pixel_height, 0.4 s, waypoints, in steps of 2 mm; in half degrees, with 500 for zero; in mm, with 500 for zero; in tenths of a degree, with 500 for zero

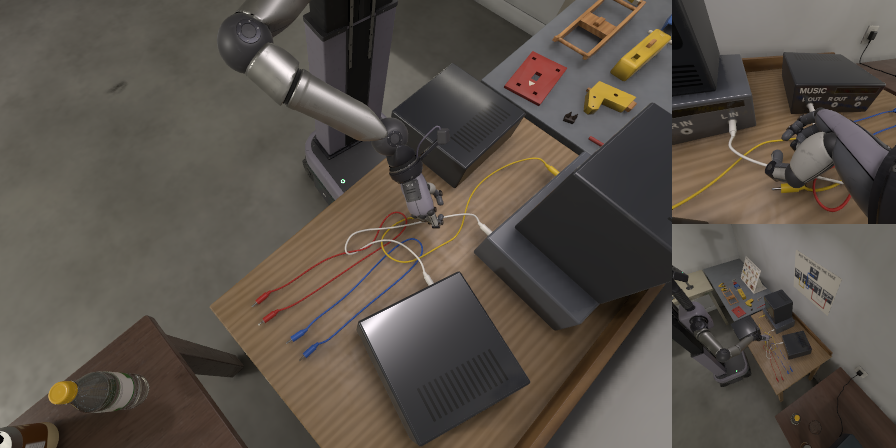R 211 710 338, 66 75 4, -6 10 -99, 9, tips 14 24 90, 14 55 92, 6 37 62, -9 34 56. Base. Camera 1560, -1 92 40, 100 2 0

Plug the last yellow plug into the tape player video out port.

R412210413481447528501t499500500i500500500m500500499r500500500 B500500500
